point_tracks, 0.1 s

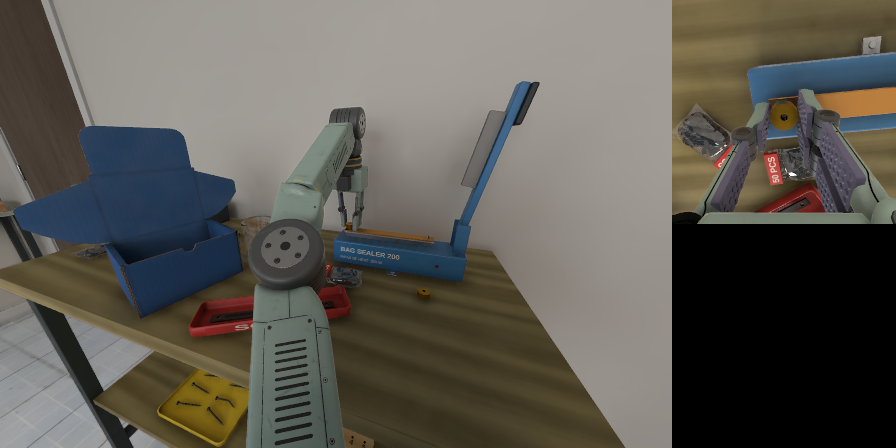R 40 -9 622, 5 90 43, 91 14 -40, 25. Base. Camera 1387, 0 -94 -35
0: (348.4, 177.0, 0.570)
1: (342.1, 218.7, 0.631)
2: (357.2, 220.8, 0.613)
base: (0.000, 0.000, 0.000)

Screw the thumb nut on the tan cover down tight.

0: (348.1, 176.9, 0.570)
1: (345.5, 217.7, 0.636)
2: (353.7, 221.8, 0.608)
